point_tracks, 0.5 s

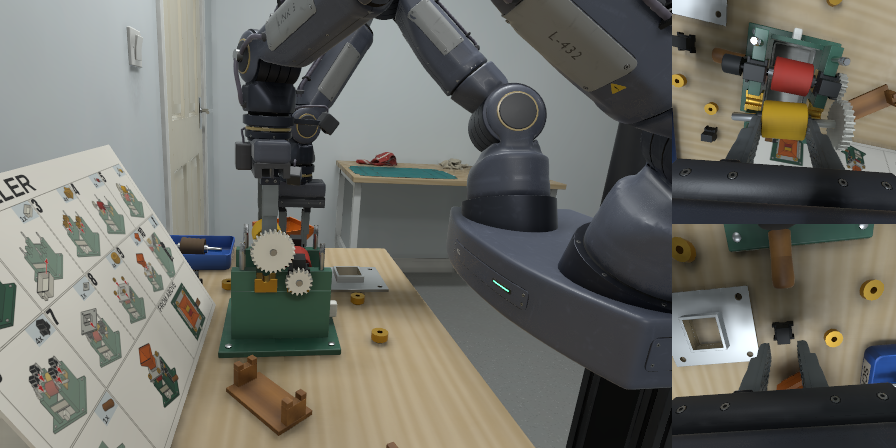R -84 33 851, -6 96 27, -99 -2 -15, 29. L -101 -4 636, -6 96 27, 26 27 -93, 48. Base. Camera 345, 6 -96 -27
0: (294.4, 179.5, 0.819)
1: (304.7, 240.2, 0.855)
2: (279.8, 239.9, 0.847)
10: (267.3, 137.2, 0.604)
11: (268.8, 226.9, 0.605)
12: (263.7, 214.5, 0.668)
base: (0.000, 0.000, 0.000)

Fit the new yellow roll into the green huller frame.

0: (294.5, 179.5, 0.819)
1: (304.7, 240.2, 0.855)
2: (279.9, 239.9, 0.847)
10: (267.6, 148.2, 0.609)
11: (266.3, 236.2, 0.614)
12: (266.4, 224.8, 0.669)
